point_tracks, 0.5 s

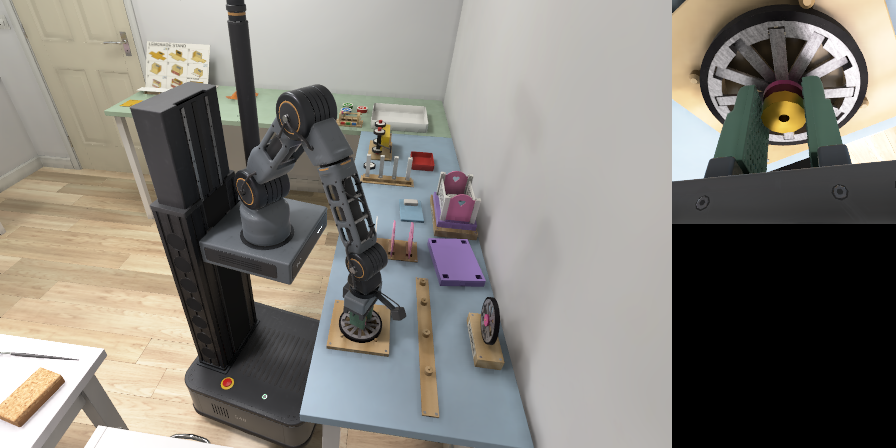R 62 233 941, -3 81 59, -52 49 -70, 26. Base. Camera 785, 2 -81 -59
0: (363.4, 282.0, 0.871)
1: (364.4, 310.3, 0.958)
2: (355.5, 322.7, 0.925)
base: (0.000, 0.000, 0.000)

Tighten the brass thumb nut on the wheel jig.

0: (363.5, 281.5, 0.870)
1: (362.3, 306.8, 0.965)
2: (357.9, 325.7, 0.916)
